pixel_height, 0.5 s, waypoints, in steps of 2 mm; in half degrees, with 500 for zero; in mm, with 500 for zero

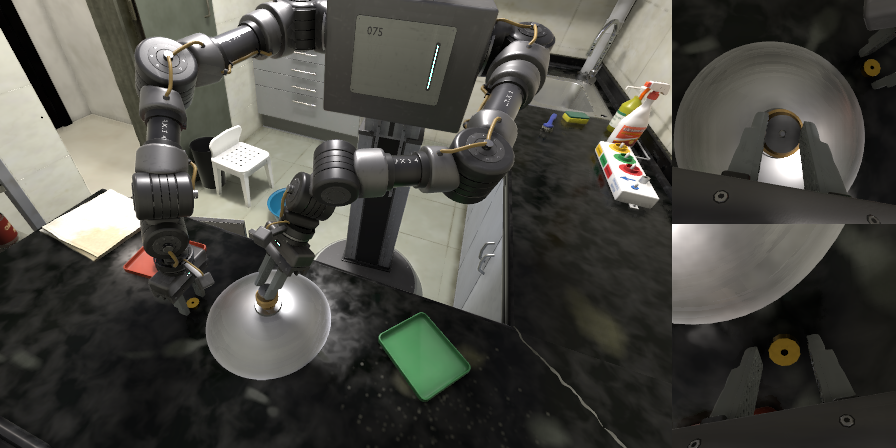R -277 636 425, 0 100 0, -36 0 -93, 41. L -105 544 401, -41 86 -31, -60 0 80, 29. Camera 1418, 4 68 74, 100 -6 0

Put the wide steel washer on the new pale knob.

R191301388 L266288433500500500493
